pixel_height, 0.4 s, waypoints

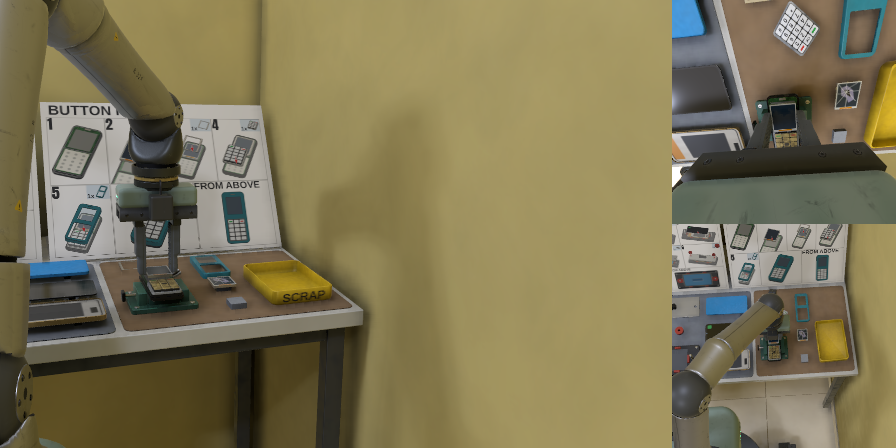R -254 317 1036, 0 100 0, 92 0 40, 35. Camera 369, 1 23 97, 100 -5 0

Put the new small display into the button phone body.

R157265049500500500490
